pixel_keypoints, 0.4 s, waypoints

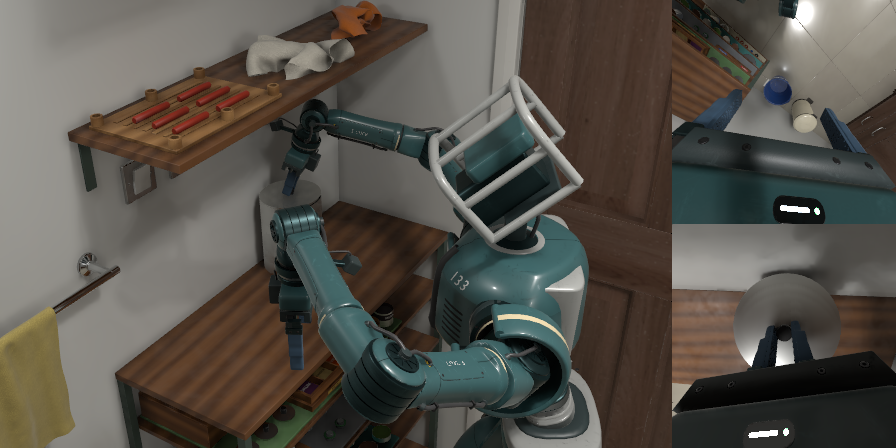R -113 -89 2066, -30 77 57, 30 -49 82, 20. L -56 185 1369, 2 86 50, -7 50 -86, 110. Base. Camera 1176, -2 -86 -50

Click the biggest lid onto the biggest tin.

R469387501452449505455443497 L461577501 B500500500
